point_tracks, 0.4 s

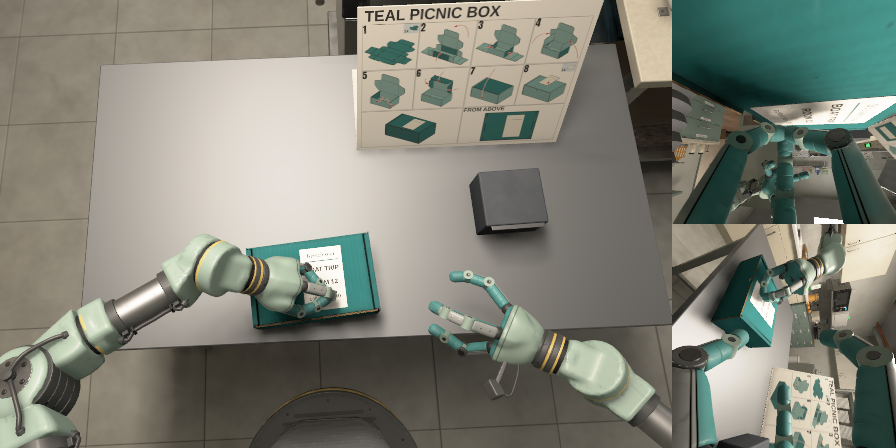R 174 131 825, -86 -35 36, 12 -84 -52, 90, tips 0 -53 147, 46 27 147, -46 27 147. L -16 128 914, 71 29 64, -20 -79 58, 0, tips 0 8 141, 5 -1 143, -5 -1 144. Base. Camera 1016, 0 -25 -97
0: (518.0, 337.6, 0.782)
1: (435.8, 330.2, 0.854)
2: (452.0, 278.0, 0.797)
3: (0.000, -0.053, 0.147)
4: (0.046, 0.027, 0.147)
5: (-0.046, 0.027, 0.147)
10: (272.2, 280.9, 0.837)
11: (324.6, 290.5, 0.920)
12: (326.8, 300.4, 0.909)
13: (0.000, 0.008, 0.141)
14: (0.005, -0.001, 0.143)
15: (-0.005, -0.001, 0.144)
base: (0.000, 0.000, 0.000)

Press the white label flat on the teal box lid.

0: (518.1, 337.3, 0.782)
1: (435.9, 330.0, 0.854)
2: (452.1, 277.6, 0.797)
10: (272.7, 282.8, 0.847)
11: (324.6, 292.1, 0.930)
12: (326.7, 301.9, 0.918)
13: (0.000, 0.016, 0.146)
14: (0.010, -0.006, 0.147)
15: (-0.010, -0.006, 0.147)
